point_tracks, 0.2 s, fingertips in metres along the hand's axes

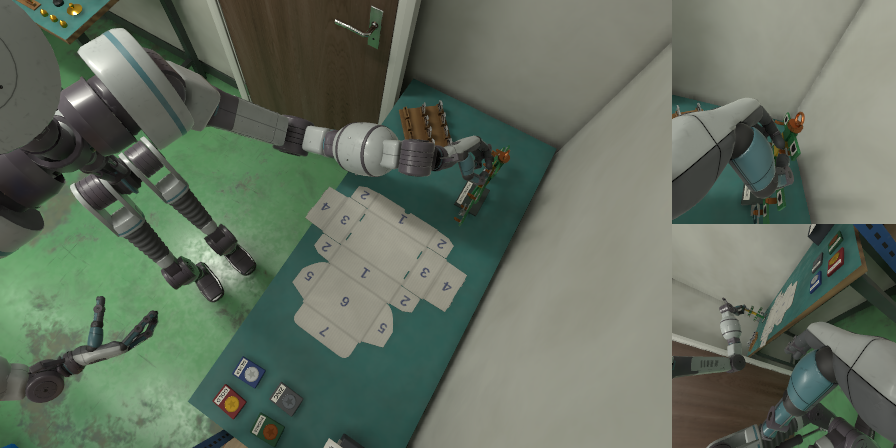R -590 241 1084, 25 -90 35, 93 32 16, 119, tips 21 -14 152, 30 130 154, 6 130 155. L 420 -142 1067, 73 54 41, -42 83 -35, 3, tips 24 -41 133, 27 -75 135, 9 -54 93. Base. Camera 1183, 0 -34 -94
0: (105.7, 352.0, 1.042)
1: (100.0, 301.4, 1.073)
2: (150.3, 315.5, 1.095)
3 thumb: (0.021, -0.014, 0.152)
4 index: (0.030, 0.130, 0.154)
5 middle: (0.006, 0.130, 0.155)
10: (461.1, 144.6, 1.017)
11: (485.6, 175.2, 1.063)
12: (488.0, 168.6, 1.071)
13 thumb: (0.024, -0.041, 0.133)
14 index: (0.027, -0.075, 0.135)
15 middle: (0.009, -0.054, 0.093)
base: (0.000, 0.000, 0.000)

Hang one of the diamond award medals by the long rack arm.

10: (458.5, 141.9, 1.014)
11: (483.2, 172.6, 1.060)
12: (485.6, 166.1, 1.068)
14 index: (0.026, -0.076, 0.135)
15 middle: (0.008, -0.055, 0.093)
